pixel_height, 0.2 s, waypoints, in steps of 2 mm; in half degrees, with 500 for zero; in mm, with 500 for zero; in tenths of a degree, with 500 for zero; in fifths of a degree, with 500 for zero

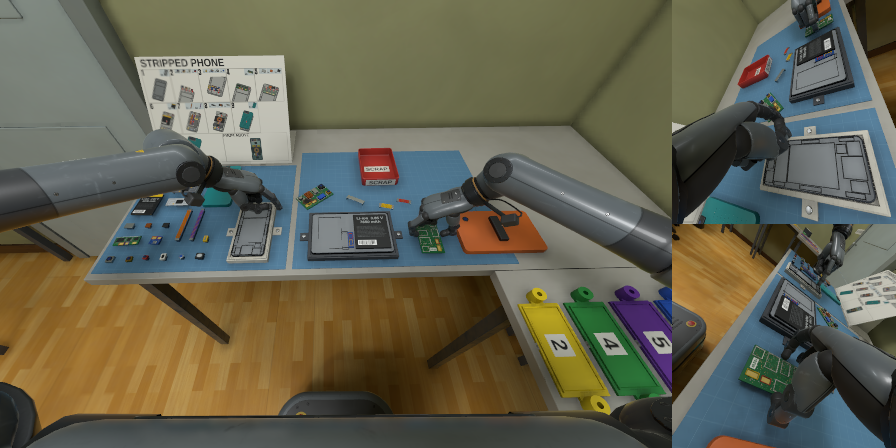R 236 523 386, 0 100 -1, -99 0 14, 33, tips 17 13 113, 27 80 115, 6 44 66, -13 41 59. L -205 478 415, -5 100 -3, -84 -6 -54, 0, tips 35 -77 95, 30 -110 121, 6 -40 65, -13 -38 59. Base. Head 0 52. Camera 1338, 0 78 62, 100 0 0

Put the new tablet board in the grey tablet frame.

R428231408500500500497t501502495i500498494m500500509r500499508 L252211431t500500500i500501500m500500501r500500500 B500500500 E500499
